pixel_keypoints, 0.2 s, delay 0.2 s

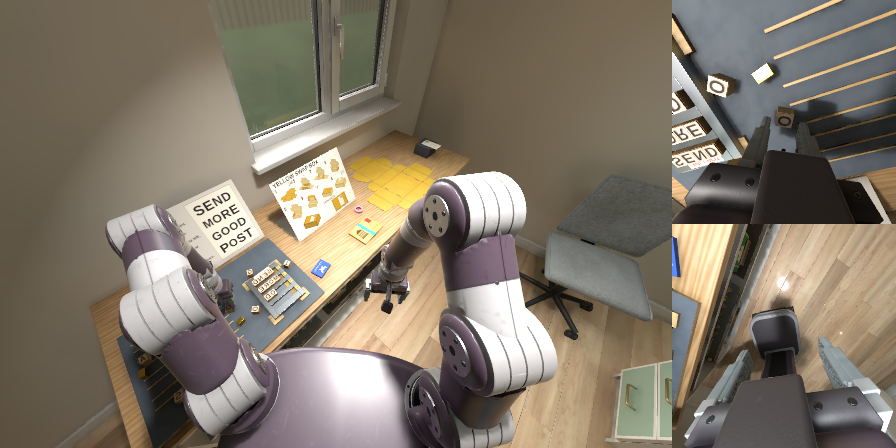R 147 229 701, 0 67 74, 100 6 -5, 94. L -394 286 806, 1 67 74, -96 21 -18, 38. Base. Camera 853, 0 -67 -74

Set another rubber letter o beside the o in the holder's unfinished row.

R552579500527605500564609500 L379598520384623518401617518 B500500500
